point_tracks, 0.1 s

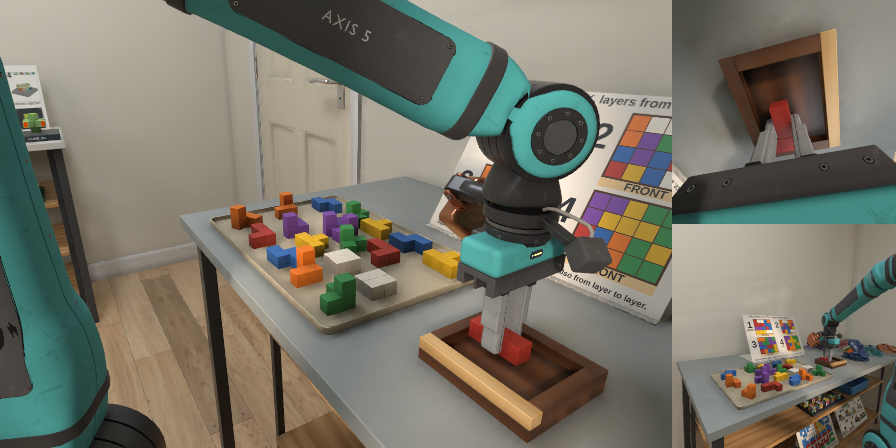R 181 122 489, 0 94 35, -85 19 -50, 21. Camera 321, 0 -94 -35
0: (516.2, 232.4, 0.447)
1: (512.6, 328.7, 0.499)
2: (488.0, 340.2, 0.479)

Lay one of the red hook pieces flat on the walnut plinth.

0: (515.7, 235.4, 0.448)
1: (506.1, 334.0, 0.495)
2: (494.0, 339.7, 0.485)
